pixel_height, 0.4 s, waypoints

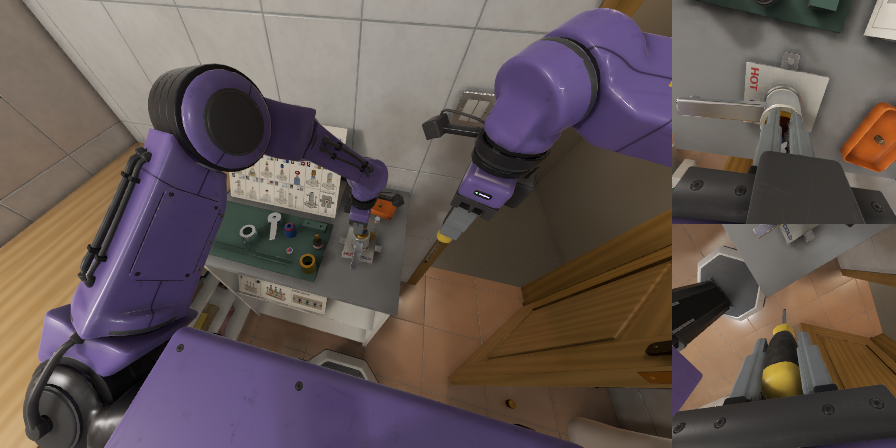R 194 296 215, 0 100 0, 55 0 83, 30. L 69 556 382, 0 100 0, 26 0 97, 11. Base. Head 14 54. Camera 654, 0 81 58, 100 0 0

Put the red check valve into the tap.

R454221358500500500490 L358228096500500500513 B500500500 E499500
